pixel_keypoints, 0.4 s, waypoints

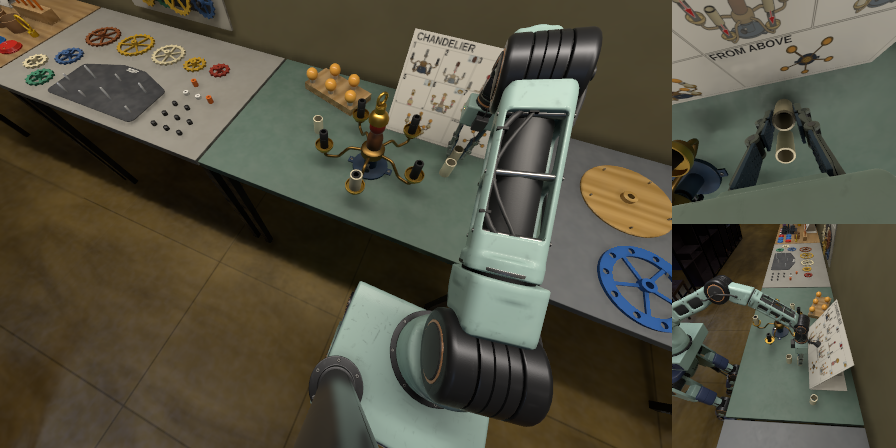R 405 -243 822, -1 44 90, 94 32 -15, 33. Base. Camera 682, 0 -44 -90

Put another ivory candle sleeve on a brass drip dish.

R650301339620355360635360363
